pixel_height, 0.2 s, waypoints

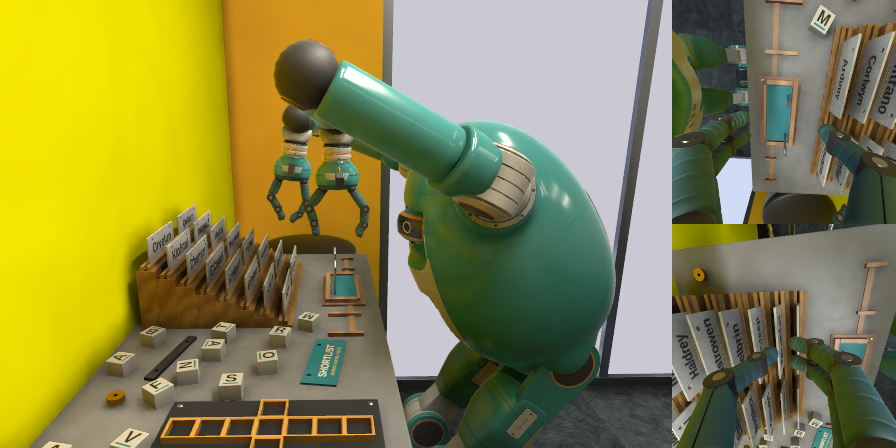R -121 260 1133, -13 99 -1, 99 13 1, 11, tips 0 -15 146, 12 14 147, -12 14 147. L 2 257 979, 1 100 -2, -100 1 -2, 75, tips 0 47 145, 12 -45 147, -12 -45 147. Base. Camera 414, 0 24 97, 100 1 0

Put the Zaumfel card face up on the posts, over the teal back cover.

R284221133500500503501t500500500i500500500m500500500 L341236131501500500501t500500500i500499500m500499500 B500500500
